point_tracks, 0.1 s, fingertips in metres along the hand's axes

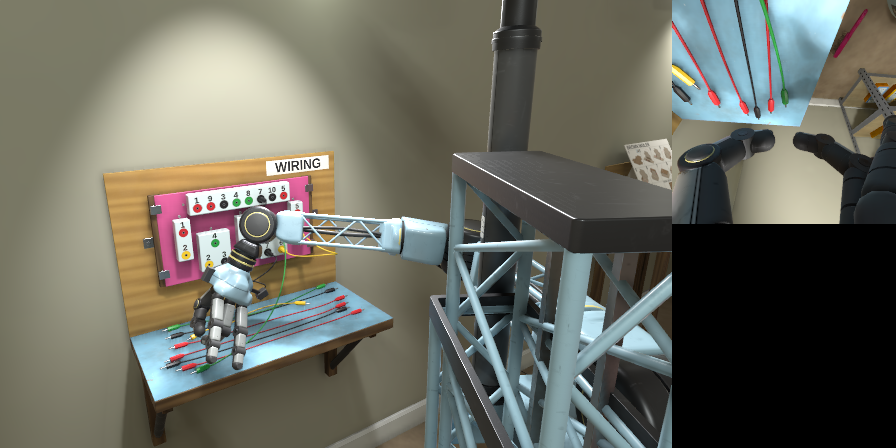R -294 250 988, -45 89 -6, 56 23 -79, 21, tips 0 -23 158, 30 124 157, 0 21 160, -30 124 157. Base. Camera 1342, -1 -96 -29
0: (226.0, 288.1, 0.995)
1: (197.3, 333.5, 1.004)
2: (203.5, 341.7, 0.972)
3 thumb: (0.000, -0.023, 0.158)
4 index: (0.030, 0.124, 0.157)
5 middle: (0.000, 0.021, 0.160)
6 ring: (-0.030, 0.124, 0.157)
base: (0.000, 0.000, 0.000)

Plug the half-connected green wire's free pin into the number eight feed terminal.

0: (226.1, 288.3, 0.993)
1: (197.4, 333.4, 1.004)
2: (203.1, 341.7, 0.971)
5 middle: (0.000, 0.021, 0.161)
6 ring: (-0.030, 0.123, 0.158)
